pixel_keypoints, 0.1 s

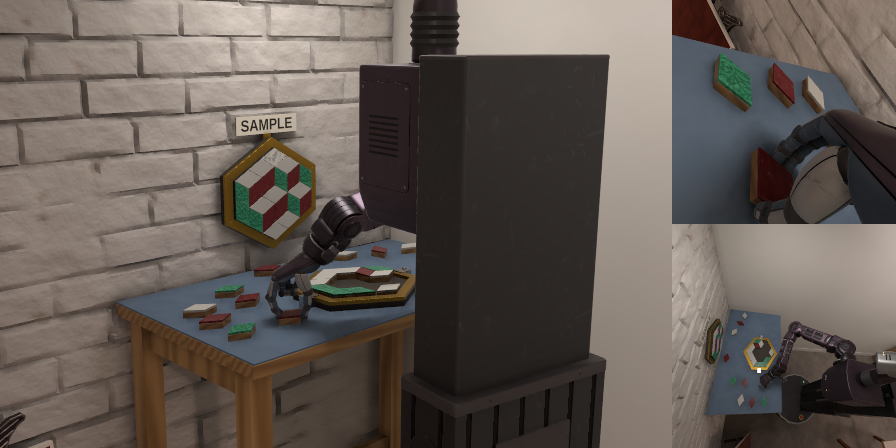R -84 161 1499, 0 98 22, -98 -4 19, 33, tips 12 13 105, 20 58 106, 6 59 106, -8 33 55, -18 33 50. Base. Camera 494, 0 -98 -21

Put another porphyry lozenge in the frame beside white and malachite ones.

R452518498464614499444612496t501509499i499500499m499499499r500500498l501500498 B500500500
